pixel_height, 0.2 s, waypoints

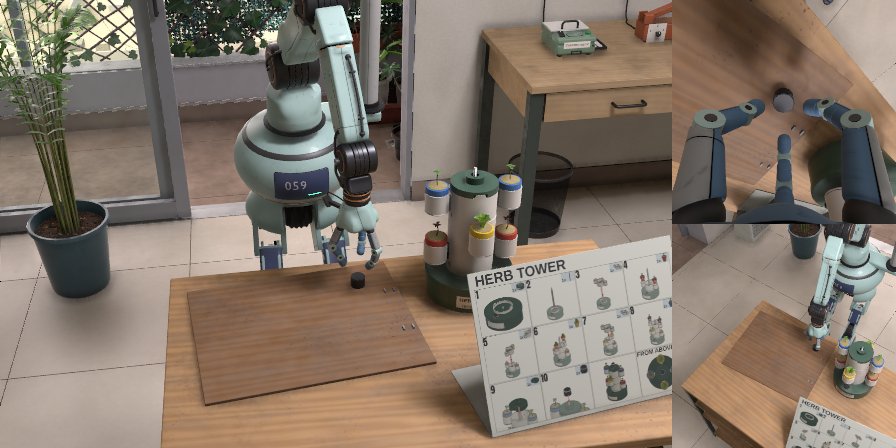R 24 1060 1593, 0 100 0, 96 0 29, 51, tips 0 -33 147, 29 16 146, -29 17 147. Base. Camera 1142, -1 52 85, 100 2 0

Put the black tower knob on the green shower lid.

R356258078500500500499t500500500i500500500m500500500 B500500500
